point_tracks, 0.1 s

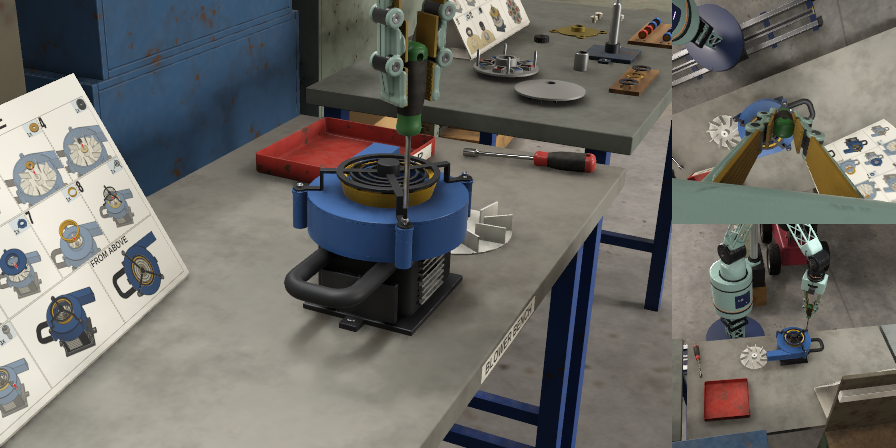R 80 -156 1070, 0 92 40, -83 22 -51, 30. Base. Camera 603, 0 -92 -40
0: (413.7, -36.3, 1.022)
1: (428.1, 74.6, 1.083)
2: (391.1, 81.3, 1.057)
base: (0.000, 0.000, 0.000)

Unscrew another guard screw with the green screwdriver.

0: (413.3, -36.7, 1.021)
1: (414.1, 75.4, 1.077)
2: (404.4, 79.5, 1.062)
